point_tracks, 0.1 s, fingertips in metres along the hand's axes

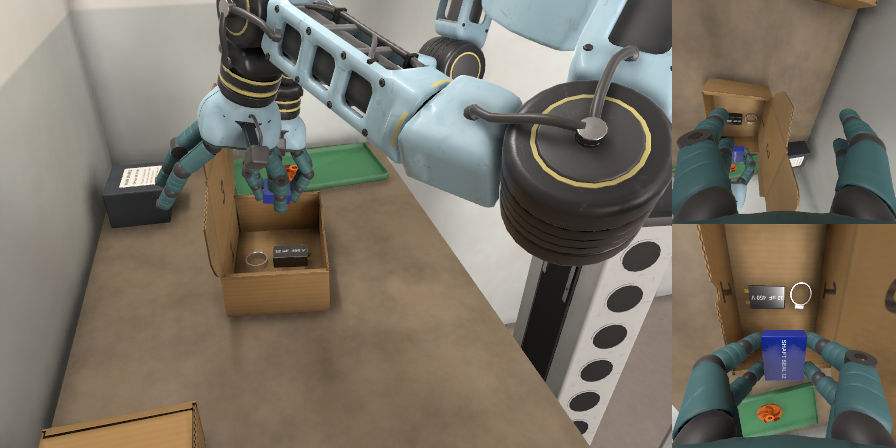R -99 -60 883, -10 84 54, -99 -4 -13, 39, tips 19 -28 131, 19 28 131, -19 28 131, -19 -28 131. L -131 -39 612, -31 70 64, -91 -2 -41, 112, tips 19 66 131, 19 -66 131, -19 -66 131, -19 66 131. Base. Camera 554, -1 -83 -55
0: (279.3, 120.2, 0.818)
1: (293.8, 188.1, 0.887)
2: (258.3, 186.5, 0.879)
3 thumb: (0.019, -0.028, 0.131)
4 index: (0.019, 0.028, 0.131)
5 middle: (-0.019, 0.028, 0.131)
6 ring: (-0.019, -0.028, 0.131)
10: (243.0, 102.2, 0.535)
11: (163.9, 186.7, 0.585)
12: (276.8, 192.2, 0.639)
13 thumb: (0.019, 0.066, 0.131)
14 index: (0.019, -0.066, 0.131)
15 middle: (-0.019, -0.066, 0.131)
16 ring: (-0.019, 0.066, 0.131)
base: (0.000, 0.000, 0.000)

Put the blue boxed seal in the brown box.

0: (274.3, 139.8, 0.837)
1: (290.3, 203.8, 0.904)
2: (264.1, 204.5, 0.901)
3 thumb: (0.019, -0.020, 0.129)
4 index: (0.019, 0.014, 0.127)
5 middle: (-0.019, 0.014, 0.127)
6 ring: (-0.019, -0.014, 0.127)
10: (242.8, 102.3, 0.535)
11: (163.7, 187.0, 0.585)
12: (276.6, 192.4, 0.639)
